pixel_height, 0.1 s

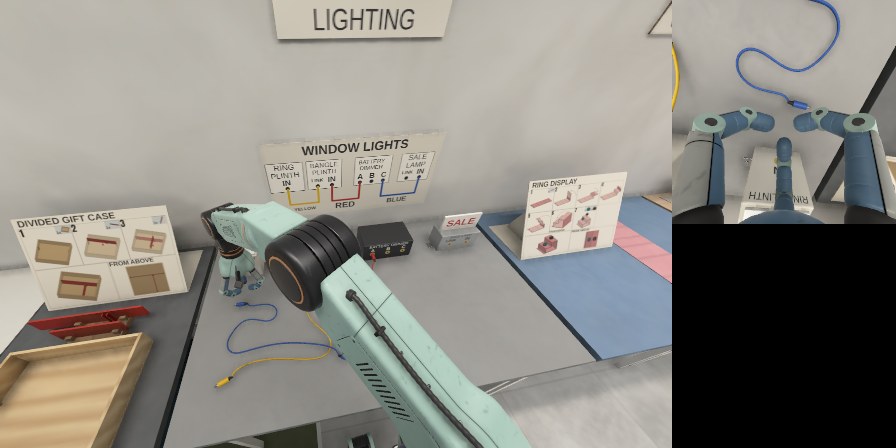R -279 618 375, -2 99 -13, -99 0 10, 25, tips 0 -20 133, 18 10 132, -18 10 133. Base. Head -9 43. Camera 704, 0 68 73, 100 0 0

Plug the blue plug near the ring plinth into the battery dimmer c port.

R239288081500489500499t500500500i501500500m500500500 E500500
